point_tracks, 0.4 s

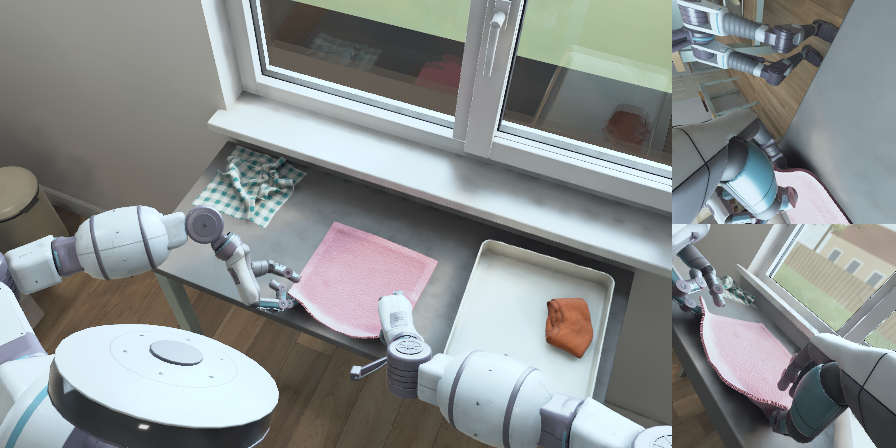R 124 221 1425, 10 32 94, -6 -94 33, 31, tips 21 32 153, 30 84 154, 6 83 154. L -98 148 1489, 88 15 45, 3 -97 25, 16, tips 21 -32 153, 23 -84 154, 9 -54 92. Base. Camera 1315, -4 -60 -80
0: (391.4, 314.7, 1.312)
1: (393.5, 337.0, 1.417)
2: (391.4, 313.7, 1.433)
3: (0.021, 0.032, 0.153)
4: (0.030, 0.084, 0.154)
5: (0.006, 0.083, 0.154)
10: (241.2, 283.1, 1.435)
11: (291.9, 280.8, 1.493)
12: (291.1, 296.6, 1.484)
13: (0.021, -0.032, 0.153)
14: (0.023, -0.084, 0.154)
15: (0.009, -0.054, 0.092)
base: (0.000, 0.000, 0.000)

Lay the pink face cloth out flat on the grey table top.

0: (394.3, 314.4, 1.280)
1: (396.4, 344.2, 1.378)
2: (393.7, 313.6, 1.403)
3: (0.021, 0.025, 0.153)
4: (0.030, 0.090, 0.154)
5: (0.006, 0.092, 0.154)
10: (232.7, 281.9, 1.393)
11: (281.3, 277.7, 1.468)
12: (282.2, 296.6, 1.452)
13: (0.021, -0.027, 0.153)
14: (0.022, -0.089, 0.154)
15: (0.009, -0.054, 0.093)
